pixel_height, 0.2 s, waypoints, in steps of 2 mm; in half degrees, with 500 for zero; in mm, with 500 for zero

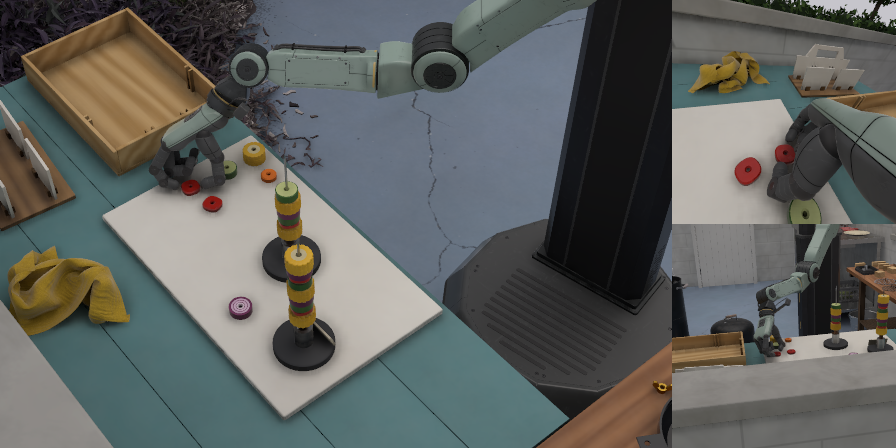R -295 1507 1453, 1 90 -43, -100 1 -1, 25, tips 22 25 129, 22 85 130, 8 52 89, -13 49 80. Camera 2275, -1 74 67, 100 1 0

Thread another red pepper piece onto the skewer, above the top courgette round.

R189190381500500500496t501503500i500495500m500500500r500500500
